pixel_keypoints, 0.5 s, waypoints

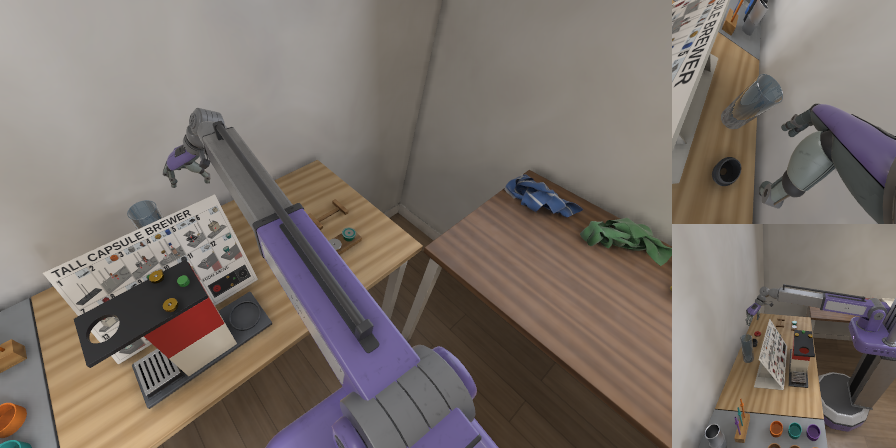R -439 -129 972, -3 51 86, -99 9 -8, 81, tips 15 0 122, 24 95 122, 6 95 123, -8 31 78, -18 32 70. Base. Camera 894, 0 -66 -75

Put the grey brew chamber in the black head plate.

R362452645389480634357487628t500501500i500499500m500499500r500500499l501500500 B500500500
